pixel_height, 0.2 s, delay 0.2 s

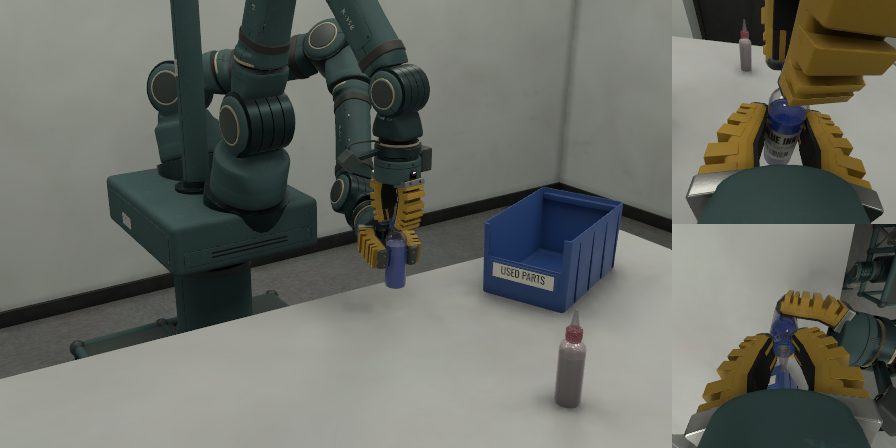R 89 423 1166, 0 100 -1, -60 0 80, 17. L 89 483 1168, 30 18 -94, -95 0 -31, 29. Camera 584, 0 35 94, 100 1 0

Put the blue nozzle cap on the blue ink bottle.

R395218160501604500496 L395253102500500500476
